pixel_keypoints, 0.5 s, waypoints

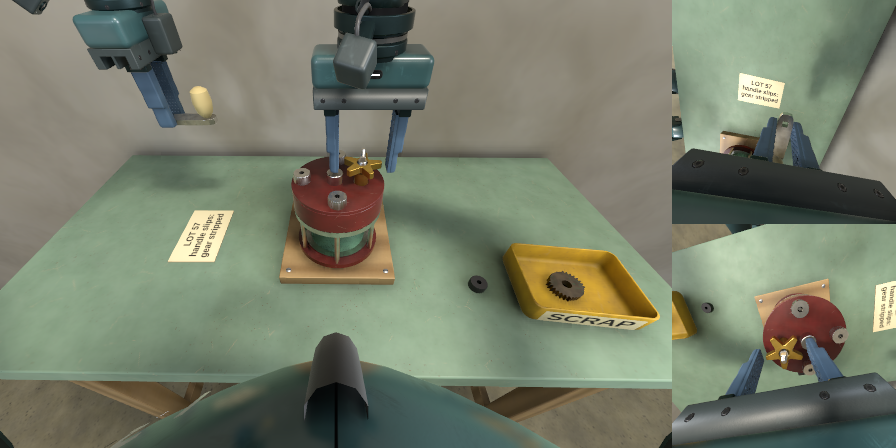R 33 -79 343, 0 70 72, -100 0 1, 60. L -237 -158 391, 0 69 72, 1 -72 69, 21. Base. Head 0 46. Camera 358, 0 -70 -72

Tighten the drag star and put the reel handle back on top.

R535241505536382575514430425 L186138252274330296263341325 B500500500 E500500
